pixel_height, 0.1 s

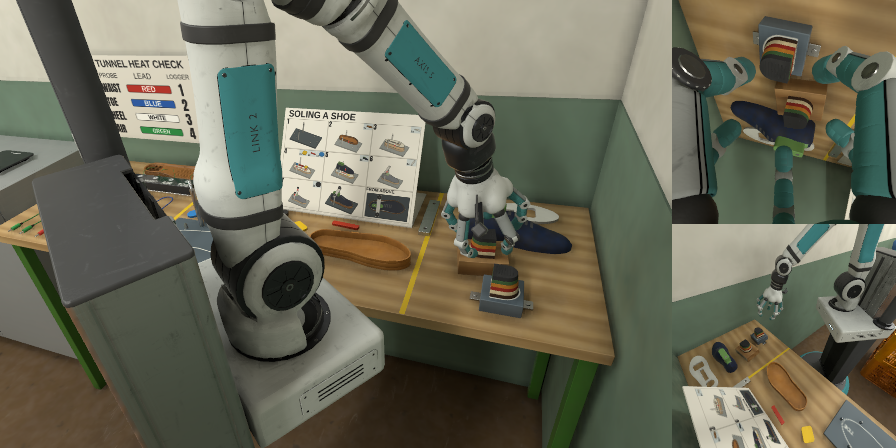R 241 482 681, 29 94 19, -39 -6 92, 80, tips 0 -48 146, 46 -15 147, 28 38 147, -28 39 146, -46 -15 147. Camera 692, -4 54 84, 100 8 0

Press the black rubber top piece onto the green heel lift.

done
